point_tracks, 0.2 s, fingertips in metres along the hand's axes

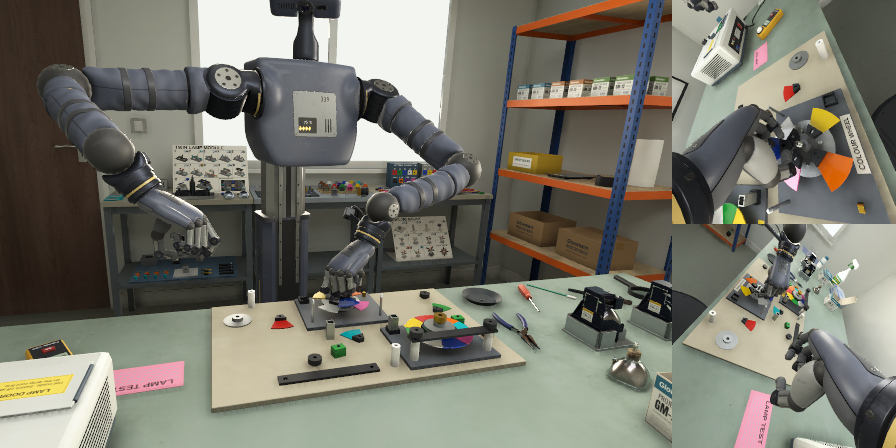R -267 68 748, -3 97 25, 99 -1 14, 18, tips 17 24 107, 17 70 108, 6 44 74, -10 40 66, -21 39 60. L 17 169 935, 4 97 25, 81 -17 56, 10, tips 18 -29 106, 18 -64 108, 6 -44 69, -10 -41 61, -21 -40 56. Base. Camera 444, 3 -97 -24
0: (181.4, 194.6, 0.719)
1: (174.3, 261.1, 0.745)
2: (196.3, 260.7, 0.751)
3 thumb: (0.017, 0.024, 0.107)
4 index: (0.017, 0.070, 0.108)
5 middle: (0.006, 0.044, 0.074)
6 ring: (-0.010, 0.040, 0.066)
7 little: (-0.021, 0.039, 0.060)
10: (340.9, 247.4, 0.905)
11: (348.0, 296.8, 0.943)
12: (337.2, 300.5, 0.927)
13 thumb: (0.018, -0.029, 0.106)
14 index: (0.018, -0.064, 0.108)
15 middle: (0.006, -0.044, 0.069)
16 ring: (-0.010, -0.041, 0.061)
17 little: (-0.021, -0.040, 0.056)
base: (0.000, 0.000, 0.000)

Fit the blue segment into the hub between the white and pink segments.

0: (181.4, 194.7, 0.719)
1: (174.3, 261.2, 0.745)
2: (196.4, 260.8, 0.751)
3 thumb: (0.018, 0.025, 0.107)
4 index: (0.017, 0.069, 0.108)
6 ring: (-0.010, 0.041, 0.065)
7 little: (-0.021, 0.039, 0.059)
10: (341.2, 248.1, 0.906)
11: (347.9, 297.6, 0.944)
12: (337.8, 301.1, 0.928)
13 thumb: (0.017, -0.029, 0.105)
14 index: (0.019, -0.061, 0.106)
16 ring: (-0.010, -0.041, 0.060)
17 little: (-0.021, -0.039, 0.056)
